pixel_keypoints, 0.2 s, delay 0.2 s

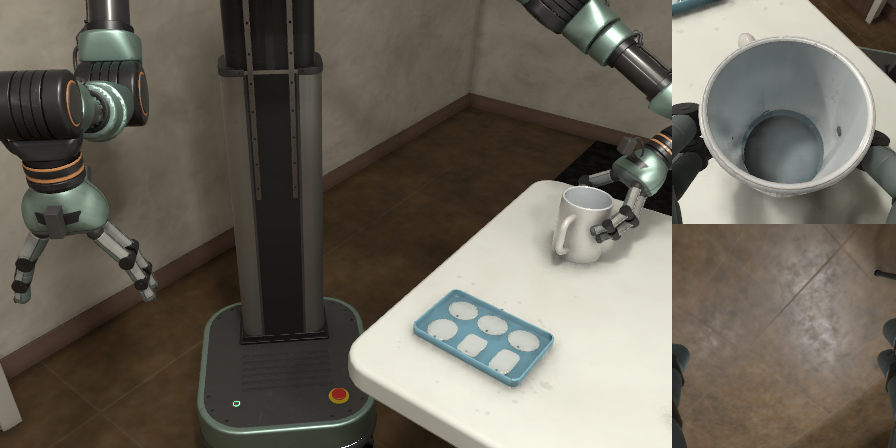R -302 78 768, -1 85 53, 99 -5 9, 126, tips 0 -75 146, 12 74 147, -12 74 147. L 420 -11 1072, -73 66 16, -28 -51 82, 72, tips 0 45 145, 12 -43 147, -12 -43 146. Camera 632, 0 -85 -53

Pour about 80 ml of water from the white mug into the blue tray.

R229466500188600500312589500 L803418501733474495760508506t500485498i500512499m500512499
